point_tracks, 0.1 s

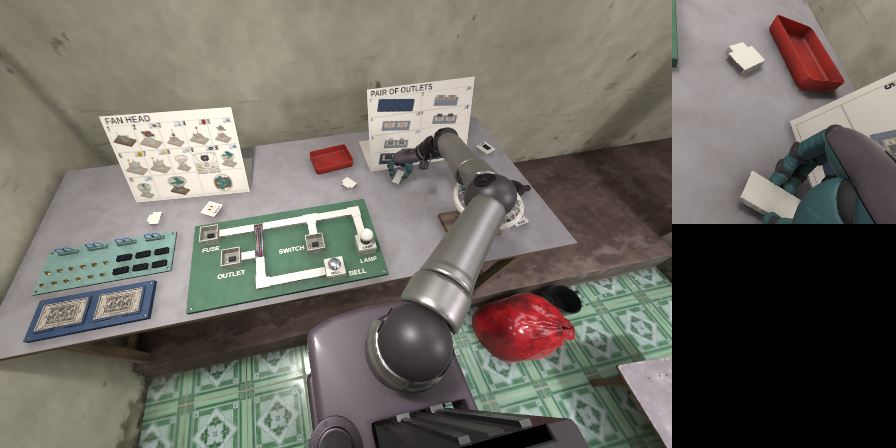R 245 -191 1040, 0 55 83, -88 -40 27, 22, tips 15 27 124, 24 63 125, 6 64 125, -10 40 61, -21 40 55. Base. Camera 1607, 0 -55 -84
0: (403.7, 151.1, 0.940)
1: (402.0, 176.7, 1.035)
2: (392.1, 172.9, 1.046)
3: (0.015, 0.027, 0.124)
4: (0.024, 0.063, 0.125)
5: (0.006, 0.064, 0.125)
6: (-0.010, 0.040, 0.061)
7: (-0.021, 0.040, 0.055)
base: (0.000, 0.000, 0.000)

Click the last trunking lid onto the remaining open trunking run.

0: (399.7, 145.4, 0.899)
1: (396.0, 171.9, 0.996)
2: (389.8, 168.9, 1.004)
3: (0.017, 0.041, 0.120)
4: (0.022, 0.055, 0.123)
5: (0.006, 0.057, 0.123)
6: (-0.010, 0.040, 0.058)
7: (-0.021, 0.040, 0.053)
